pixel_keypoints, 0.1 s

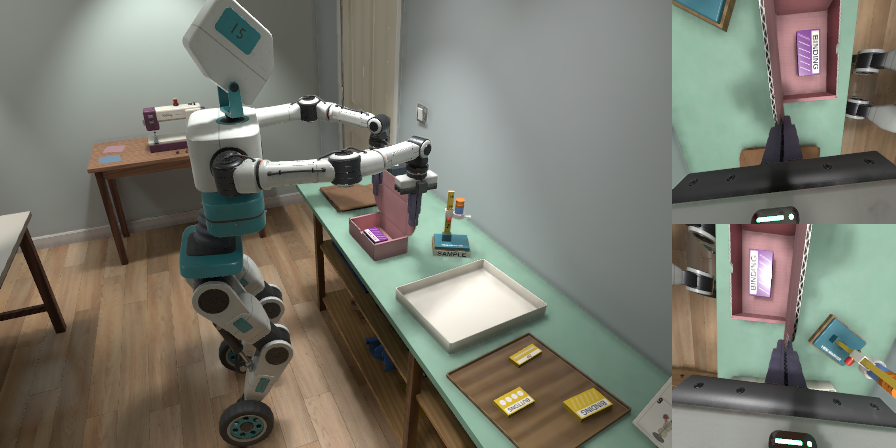R 255 -8 1548, 1 87 49, 94 -18 30, 2. L 155 -123 1758, 2 88 48, -90 23 -38, 2. Base. Camera 896, -2 -87 -49

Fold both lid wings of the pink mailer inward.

R577446500573496501576495499 L540405499537451500540450498 B500500500
